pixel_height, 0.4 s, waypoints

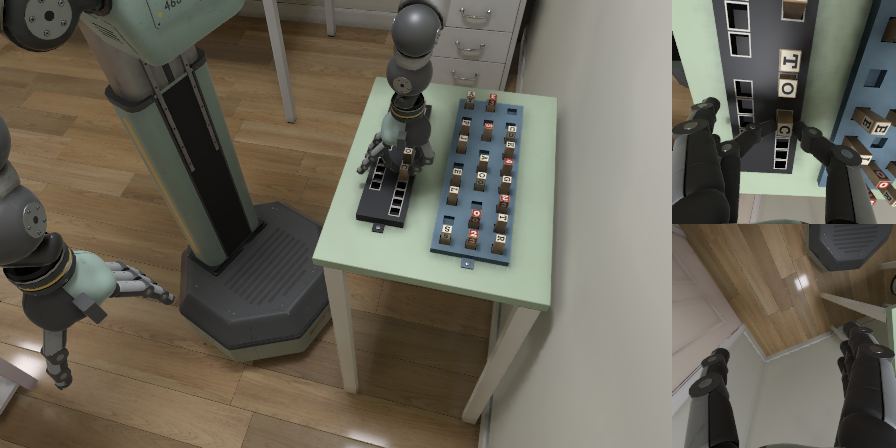R -326 571 264, 0 100 0, 60 0 80, 126, tips 0 -75 145, 23 74 147, 0 74 147, -23 74 147. L 85 766 692, 0 100 0, 96 0 -27, 16, tips 0 18 145, 23 -78 145, 0 -15 146, -23 -84 143. Base. Camera 803, -6 81 59, 100 7 0

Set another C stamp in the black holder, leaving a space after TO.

R109329232500500500500 L403164044500500500518t500510500i500487493m500490500r500492495 B500500500
